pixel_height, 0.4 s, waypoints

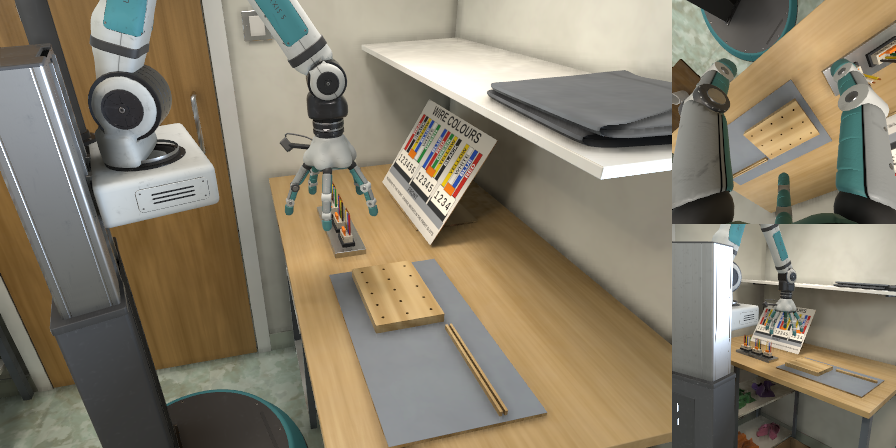R -25 424 871, 0 100 0, 98 0 21, 158, tips 0 -90 147, 85 -28 147, 52 72 146, -53 73 146, -85 -28 146. Base. Camera 630, -2 48 88, 100 4 0

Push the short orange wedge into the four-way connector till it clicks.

done
